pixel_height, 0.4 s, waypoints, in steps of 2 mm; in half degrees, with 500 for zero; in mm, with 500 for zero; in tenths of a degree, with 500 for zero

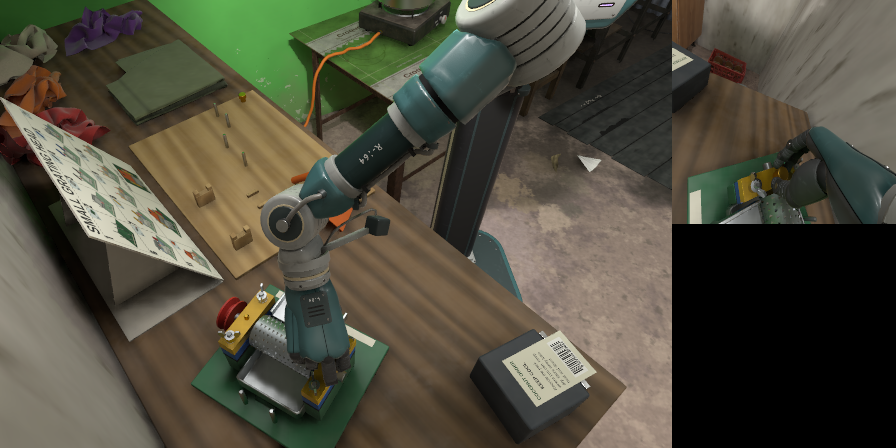R -19 632 281, 0 100 1, 23 1 -97, 11, tips 16 32 124, 24 57 125, 6 61 125, -10 43 56, -22 42 51. Base. Camera 1556, -1 77 64, 100 2 0

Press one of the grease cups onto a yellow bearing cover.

R330357459501500500489t501525490i498489496m500487494r499500500l500500501 B500500500
